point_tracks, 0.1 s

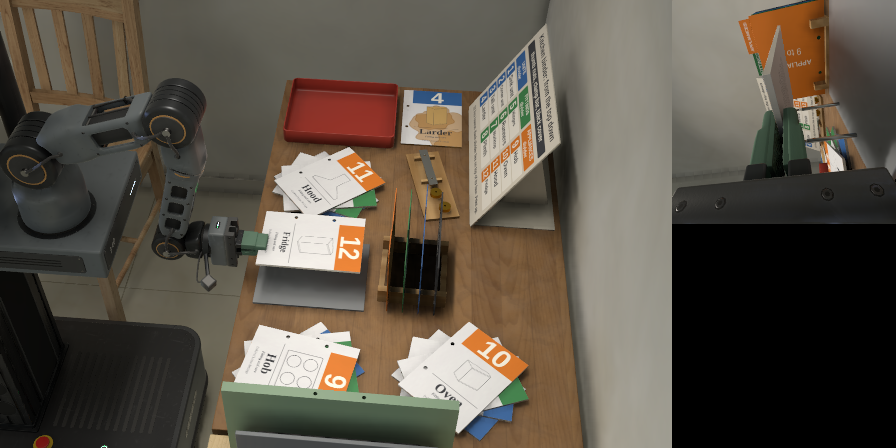R -151 41 1844, 100 7 -6, -1 69 73, 4. Base. Camera 1464, 0 -69 -73
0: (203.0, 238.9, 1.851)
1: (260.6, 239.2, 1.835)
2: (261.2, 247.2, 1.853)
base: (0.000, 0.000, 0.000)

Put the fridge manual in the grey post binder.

0: (204.1, 242.4, 1.861)
1: (261.3, 243.0, 1.845)
2: (261.9, 249.7, 1.859)
